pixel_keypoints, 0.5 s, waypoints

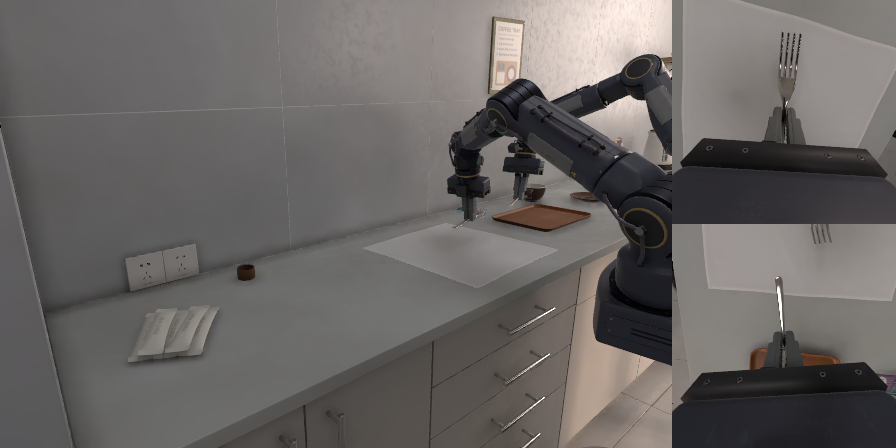R 583 -89 1400, -10 99 12, -73 -16 66, 5. L 395 -23 1297, 16 90 40, 73 16 -66, 6. Base. Camera 430, -3 -96 -27

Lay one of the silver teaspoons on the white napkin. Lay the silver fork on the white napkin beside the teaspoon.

R686401500684458500676456500 L629466515634522517629520512 B500500500
